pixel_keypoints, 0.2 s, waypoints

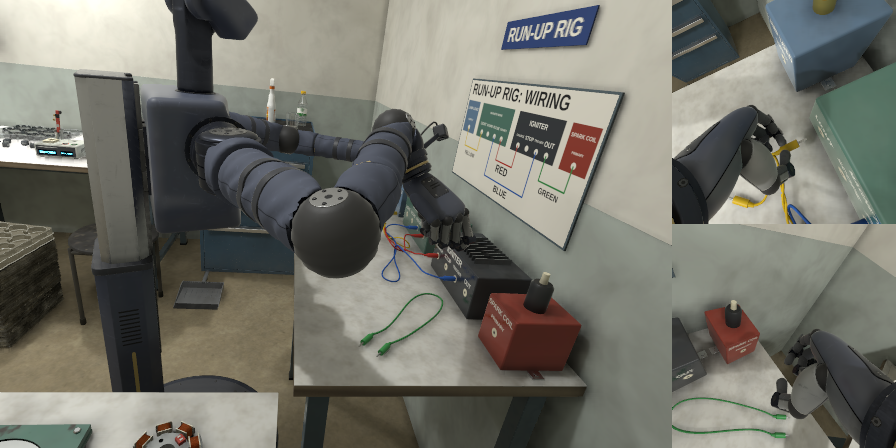R 192 40 681, 10 85 52, 60 36 -71, 11, tips 17 28 106, 17 66 107, 6 43 74, -10 40 66, -21 39 59. L 187 -30 1311, 25 97 0, 13 -4 -99, 1, tips 18 -35 106, 19 -56 108, 6 -45 63, -10 -43 56, -22 -41 51. Base. Camera 494, 11 -92 -38

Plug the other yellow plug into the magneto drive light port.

R609441500598525503614538497t500500500i500500500m500500500r500500500l500500500 L544436500553485504552486496t500495498i501506497m500500500r500500500l501501501 B500500500
